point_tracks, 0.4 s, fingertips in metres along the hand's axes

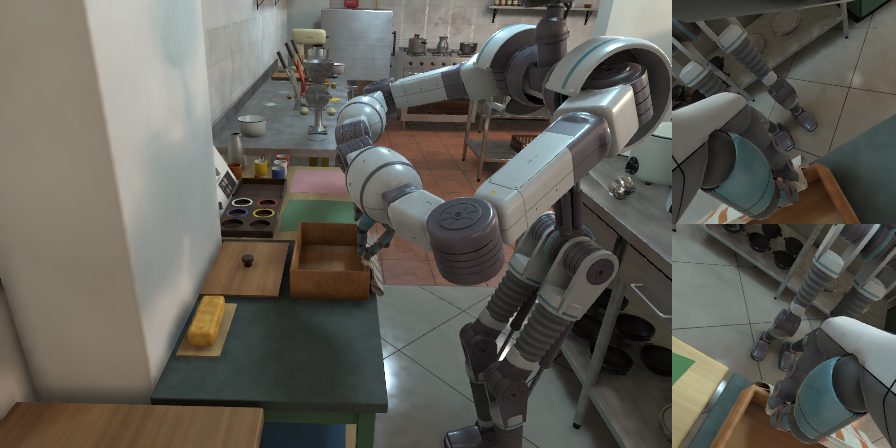R 79 -21 1466, -34 85 41, 94 32 13, 0, tips 20 46 154, 32 61 154, 6 61 155. L 81 70 1273, -35 85 40, -94 -32 -14, 0, tips 21 -46 154, 30 -63 155, 7 -59 154. Camera 727, 2 -90 -43
0: (376.8, 180.3, 1.417)
1: (358.4, 214.8, 1.465)
2: (364.6, 216.9, 1.467)
3 thumb: (0.020, 0.046, 0.154)
4 index: (0.032, 0.061, 0.154)
5 middle: (0.006, 0.061, 0.155)
10: (384.2, 210.4, 1.224)
11: (362.7, 248.9, 1.271)
12: (369.8, 251.3, 1.274)
13 thumb: (0.021, -0.046, 0.154)
14 index: (0.030, -0.063, 0.155)
15 middle: (0.007, -0.059, 0.154)

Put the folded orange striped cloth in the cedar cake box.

0: (353.0, 190.2, 1.433)
1: (338.3, 224.9, 1.482)
2: (344.7, 226.6, 1.484)
3 thumb: (0.025, 0.078, 0.140)
4 index: (0.028, 0.041, 0.145)
5 middle: (0.007, 0.050, 0.149)
10: (356.5, 221.7, 1.239)
11: (339.4, 260.6, 1.287)
12: (346.7, 262.4, 1.289)
13 thumb: (0.025, -0.078, 0.141)
14 index: (0.028, -0.041, 0.145)
15 middle: (0.007, -0.050, 0.149)
